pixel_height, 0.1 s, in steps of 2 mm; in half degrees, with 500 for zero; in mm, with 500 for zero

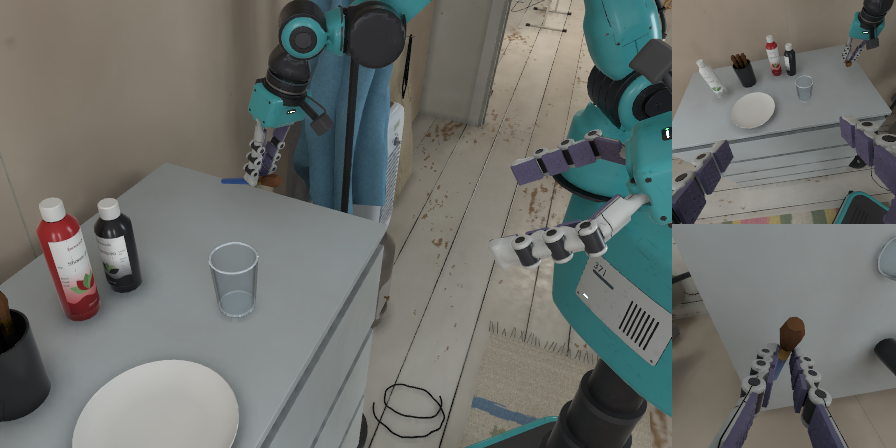R -105 502 813, -27 96 5, -67 -15 -73, 16. L 164 281 408, -75 58 32, 37 -4 93, 116. Camera 1618, 3 60 80, 100 -5 0

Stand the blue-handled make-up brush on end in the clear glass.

R253167573481511488484 L505210669500500500500
